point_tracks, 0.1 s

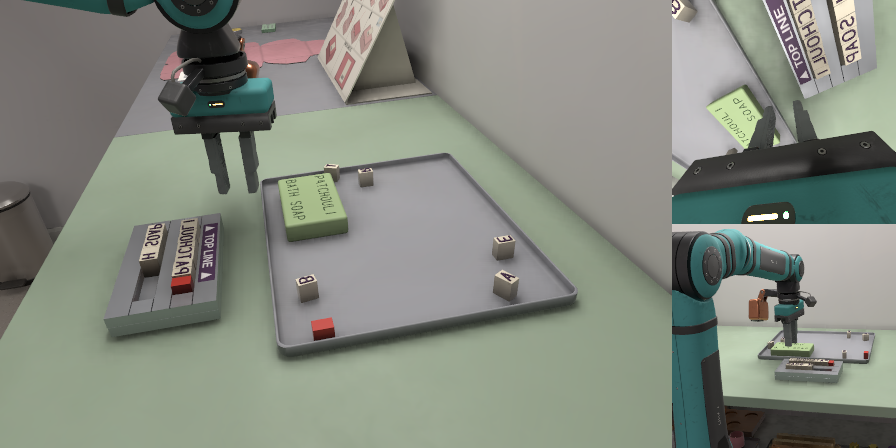R -122 -52 624, 7 85 52, -100 3 8, 26. Camera 349, -8 -85 -52
0: (218.4, 84.5, 0.561)
1: (255.1, 180.2, 0.622)
2: (218.7, 181.6, 0.626)

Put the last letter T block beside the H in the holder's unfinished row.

0: (269.0, 68.3, 0.609)
1: (298.5, 159.1, 0.668)
2: (265.3, 158.9, 0.676)
